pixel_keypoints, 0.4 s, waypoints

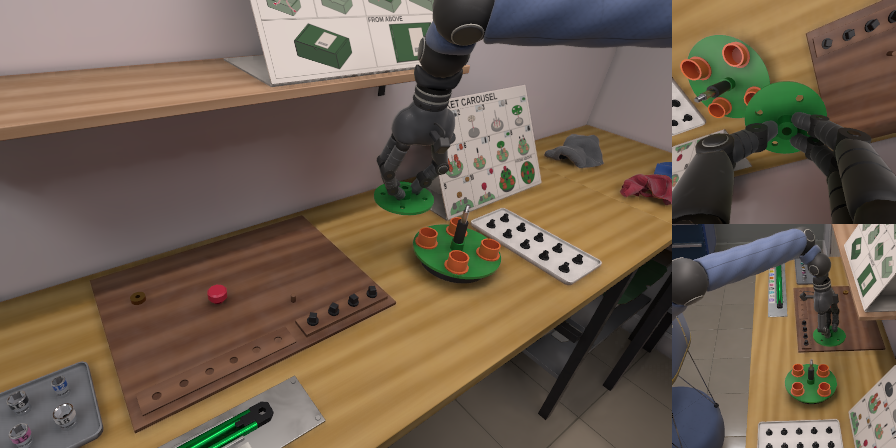R 142 -76 821, -9 72 69, -98 5 -19, 15, tips 0 -19 176, 15 19 177, -15 19 178. Base. Camera 574, 6 -83 -55

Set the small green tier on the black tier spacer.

R620347546609425539600425544t500517492i500488495m500484494 B500500500
